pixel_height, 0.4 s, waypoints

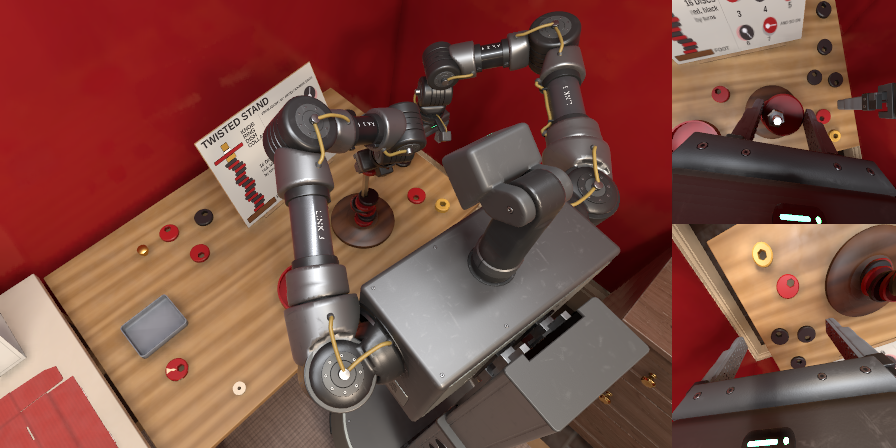R 234 1023 859, 0 100 0, -82 0 -57, 110. L 80 945 740, -17 87 46, 94 0 35, 55. Base. Camera 1210, -1 86 51, 100 1 0

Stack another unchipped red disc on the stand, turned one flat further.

R421146187 L368174219525501509498 B500500500
